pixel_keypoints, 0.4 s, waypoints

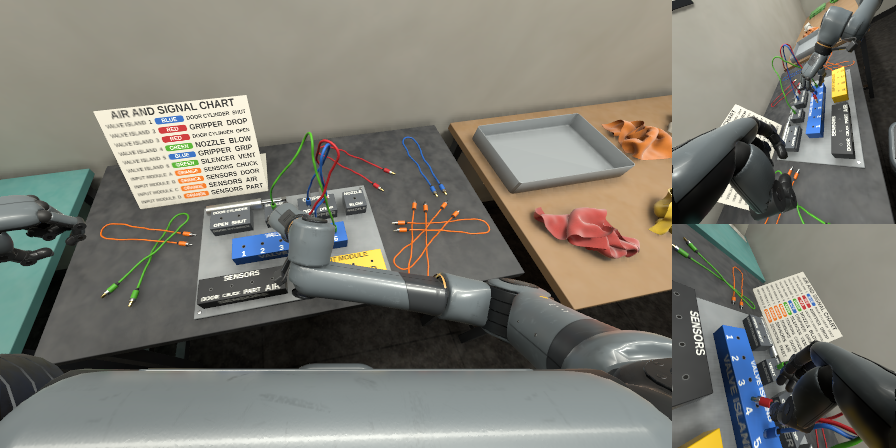R -109 20 655, 9 26 96, -71 -66 25, 25, tips 17 26 123, 25 67 124, 6 67 125, -14 68 121. L -474 41 458, -1 54 84, -65 64 -42, 10, tips 17 -28 108, 26 -65 110, 6 -44 74, -13 -40 67. Base. Head 0 57. Camera 715, 0 -54 -84

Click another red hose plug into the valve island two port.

R448485554466519541454497545t500500500i500500500m500500500r500500500 L153472500216544498239524502t500500500i500500500m500500500r500500499 B500500500
